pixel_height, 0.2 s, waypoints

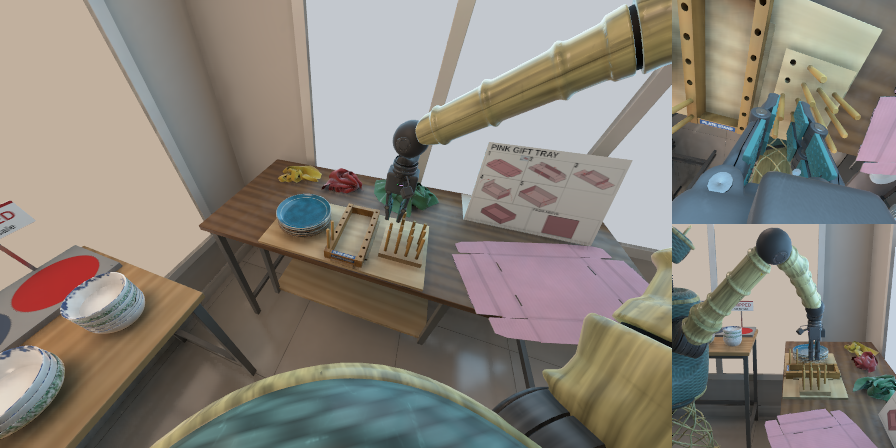R 183 451 537, 0 100 1, 94 0 -34, 22. Base. Head -11 43. Camera 611, 0 68 73, 100 0 0

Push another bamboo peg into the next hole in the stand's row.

R392219128500500500500 B500500501 E501500
